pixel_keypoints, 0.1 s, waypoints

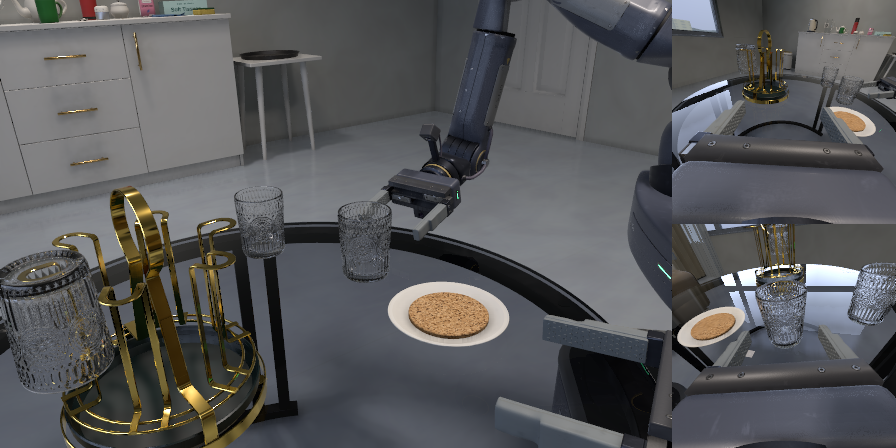R 87 -2 832, -64 54 -55, -74 -23 63, 98. L 150 107 388, -82 -12 56, 56 -32 76, 110. Camera 387, -4 -92 -39

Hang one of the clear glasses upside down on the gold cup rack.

R576479475563543460503513463 L883795500722653500675794500
